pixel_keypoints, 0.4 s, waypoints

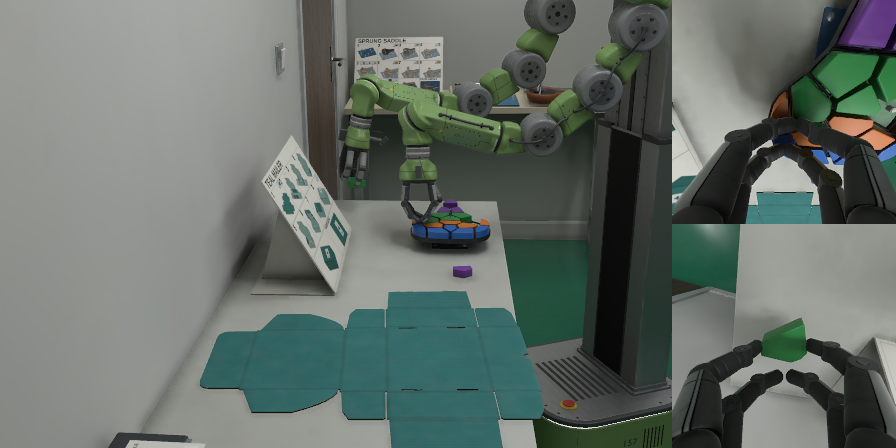R 37 -133 2374, -20 94 29, 18 32 -93, 45, tips 18 -30 146, 18 31 146, -18 9 141, -18 -9 141. L 209 -15 2092, 3 99 13, 100 -2 -8, 0, tips 17 18 142, 18 5 140, -18 -4 146, -18 7 146. Base. Camera 769, -3 -94 -34

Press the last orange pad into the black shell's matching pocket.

R518372499510428498509436504t500517496i500478494m500500500r500500500 L578413500583484499575484498t501495501i500498500m500507493r500491493 B500499500
